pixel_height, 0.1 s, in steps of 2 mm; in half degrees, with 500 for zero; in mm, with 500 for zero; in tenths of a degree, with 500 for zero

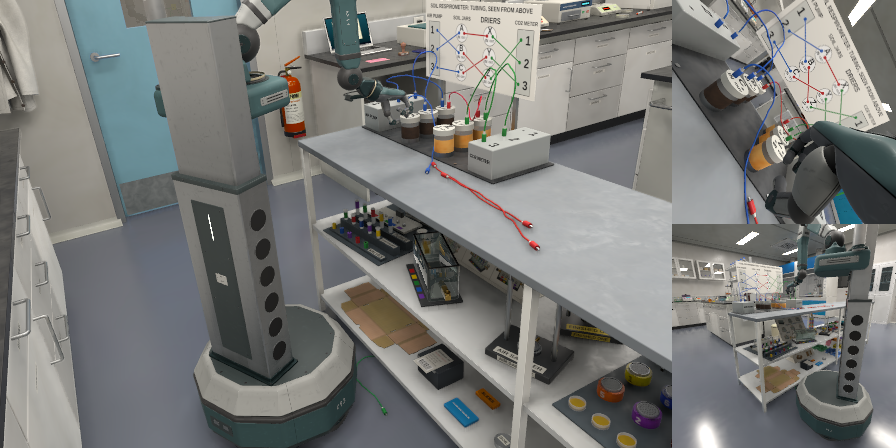R 177 494 1697, 38 92 -9, 81 -28 51, 10, tips 17 29 106, 18 65 107, 6 43 74. Base. Camera 1437, -4 44 90, 100 8 0

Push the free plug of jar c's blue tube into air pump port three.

R408125470511521509501t500500500i500500500m500500500 B500500500
